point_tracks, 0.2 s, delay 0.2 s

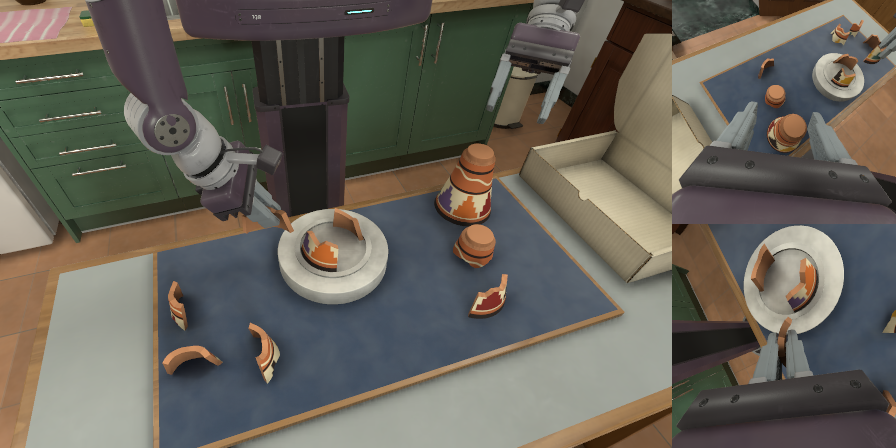R -105 -15 618, 40 46 79, -1 87 -50, 13. L 293 -188 636, -34 94 6, -89 -34 30, 70. Camera 561, 1 -69 -72
0: (219.3, 170.2, 0.523)
1: (268.9, 204.6, 0.626)
2: (266.9, 222.3, 0.610)
10: (544.0, 35.0, 0.629)
11: (488.7, 100.1, 0.649)
12: (546.0, 114.0, 0.622)

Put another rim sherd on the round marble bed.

0: (266.0, 167.9, 0.528)
1: (291.4, 196.6, 0.642)
2: (297.1, 205.8, 0.634)
10: (544.2, 35.1, 0.629)
11: (488.8, 100.1, 0.649)
12: (546.1, 114.1, 0.622)
